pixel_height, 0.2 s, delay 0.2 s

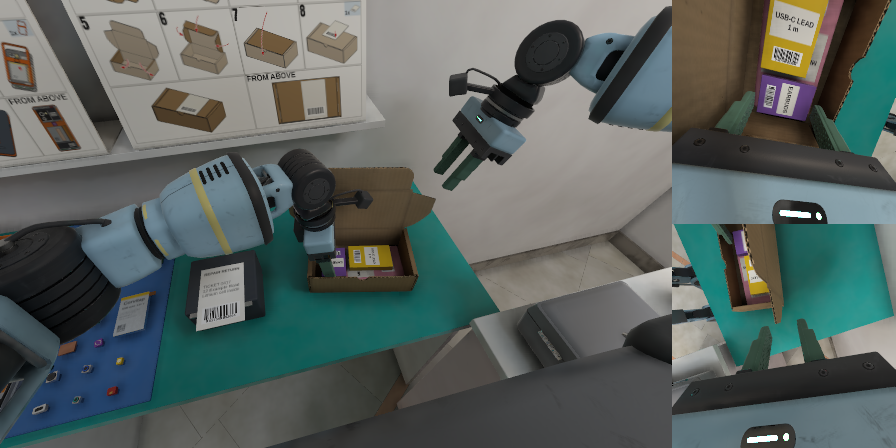R 201 316 396, -39 92 -4, -11 0 99, 35. L -13 466 319, 16 99 1, 3 1 -100, 74. Base. Head -13 49. Camera 512, 0 75 66, 100 0 0

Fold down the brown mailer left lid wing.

R445176193500500500500 L328246079501500501500
